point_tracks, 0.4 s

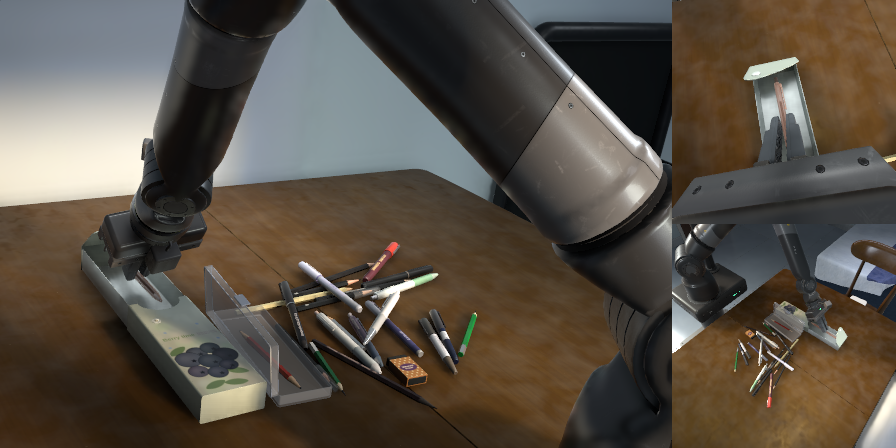R -246 54 1140, -37 47 80, 84 -21 50, 9. Camera 1310, 12 -92 -38
0: (156.6, 220.8, 1.044)
1: (125.2, 269.3, 1.133)
2: (147.0, 264.0, 1.147)

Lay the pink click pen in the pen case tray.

0: (156.3, 237.0, 1.054)
1: (125.7, 283.5, 1.144)
2: (145.8, 278.4, 1.157)
